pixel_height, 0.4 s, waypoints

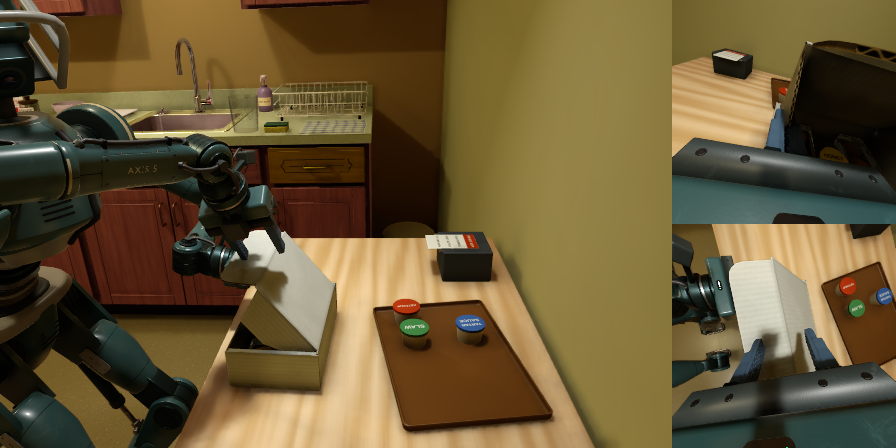R -141 372 789, 24 88 41, 97 -21 -12, 56. L -110 484 914, 99 15 -8, -8 -2 -100, 2. Base. Camera 588, -1 39 92, 100 4 0

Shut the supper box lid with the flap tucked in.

R267267180500499501500 L289270105500500501502 B500500500
